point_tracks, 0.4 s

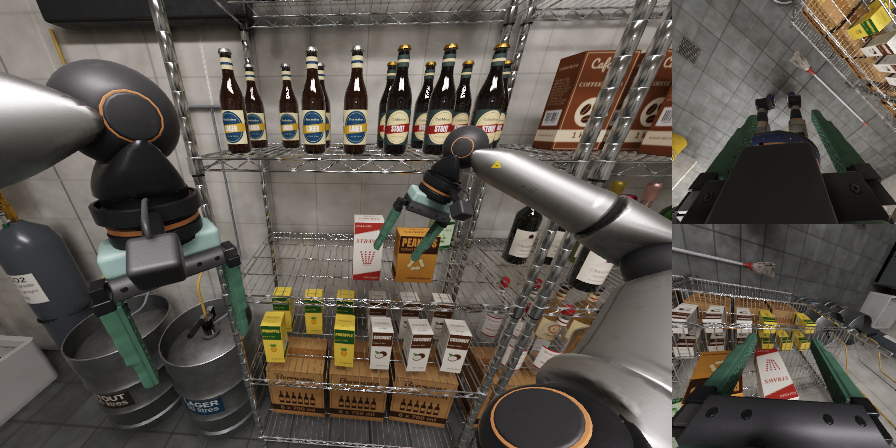R 132 55 489, -35 79 50, -94 -30 -18, 80. L -151 134 252, 0 92 40, 75 -27 61, 80. Camera 473, 0 -92 -40
0: (427.4, 201.6, 0.429)
1: (416.7, 254.7, 0.498)
2: (375.5, 241.8, 0.480)
10: (166.8, 250.3, 0.204)
11: (243.8, 320.3, 0.283)
12: (142.2, 374.5, 0.222)

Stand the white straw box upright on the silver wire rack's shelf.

0: (434.3, 205.9, 0.453)
1: (415.0, 257.2, 0.517)
2: (378.5, 233.1, 0.514)
10: (167.0, 250.2, 0.204)
11: (243.9, 320.3, 0.283)
12: (142.3, 374.4, 0.222)
